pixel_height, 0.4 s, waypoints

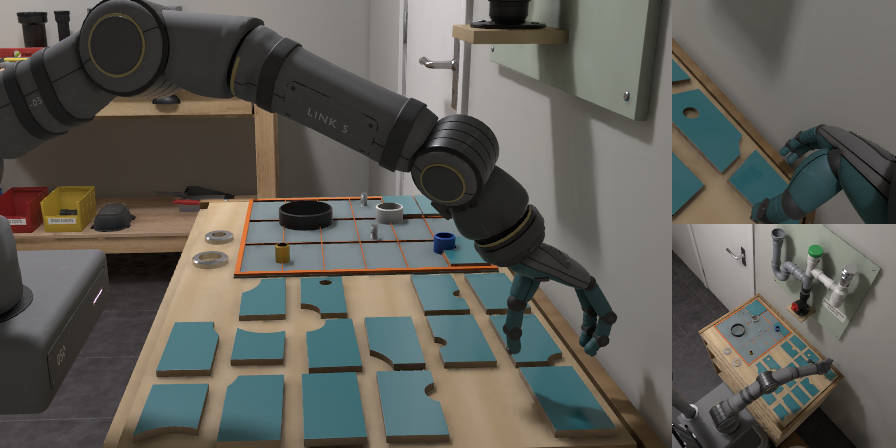R 209 337 655, 1 100 1, 100 -1 8, 60, tips 13 3 105, 18 76 105, 3 76 106. Base. Camera 406, 0 31 95, 100 0 0

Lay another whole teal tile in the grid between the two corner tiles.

R570371047499501502501t500500500i500501500m500501500 B500500500
